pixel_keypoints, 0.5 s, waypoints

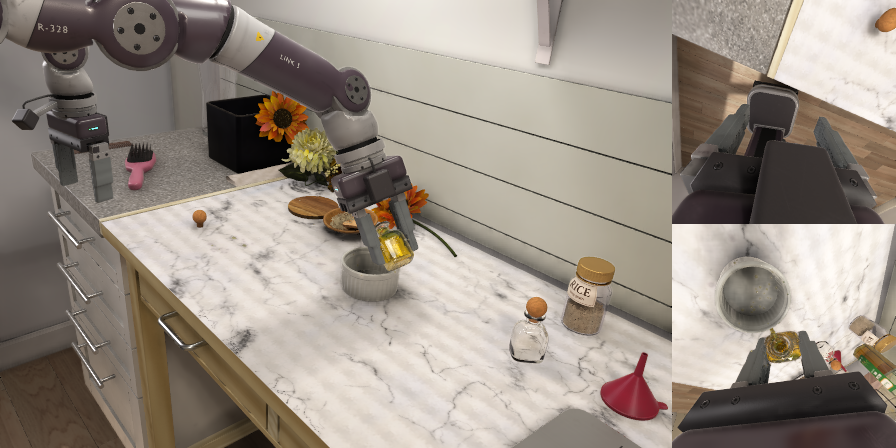R 81 34 814, 33 92 19, 91 -37 20, 41. L -420 -65 968, -5 90 43, 79 30 -53, 94. Camera 463, 5 -90 -43

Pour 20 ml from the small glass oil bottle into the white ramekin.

R523425532547549497575525517 L240336500270454500232428500
